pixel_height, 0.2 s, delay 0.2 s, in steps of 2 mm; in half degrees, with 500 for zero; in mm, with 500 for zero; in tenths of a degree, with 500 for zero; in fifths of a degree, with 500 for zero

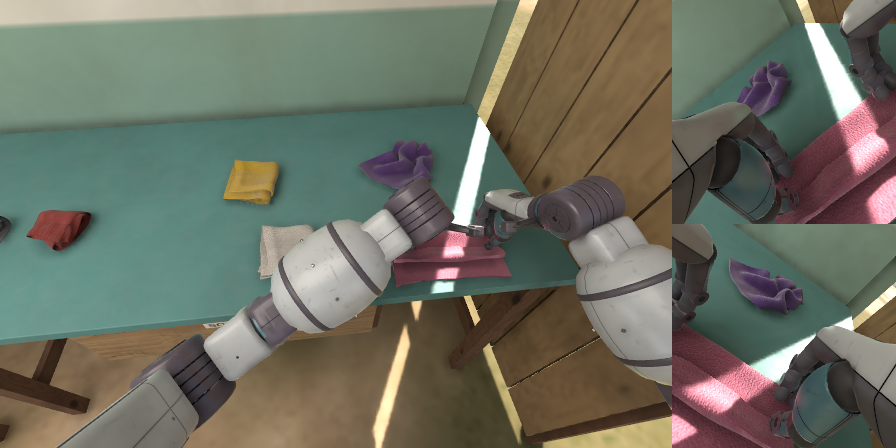R 346 610 447, 0 100 -2, -10 2 100, 15, tips 22 40 154, 30 75 155, 6 76 155. L 159 610 437, 0 100 -2, -10 -2 -99, 15, tips 22 -41 153, 30 -75 154, 6 -76 154. Base. Head -6 52. Camera 1450, 0 78 62, 100 0 0

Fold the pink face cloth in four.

R485237417500500500501t500500500i500500500m500500500 L405240418500500500501t500500500i500500500m500500500 B500500500 E500500
